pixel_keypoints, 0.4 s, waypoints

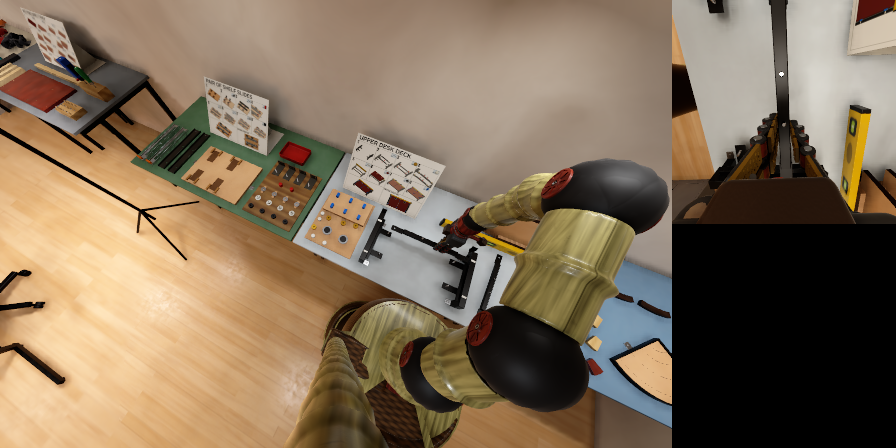R 448 94 958, 0 40 91, 45 -82 36, 17. Base. Camera 1056, 0 -40 -92

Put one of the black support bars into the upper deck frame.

R608522554596538551597532544 B500500500
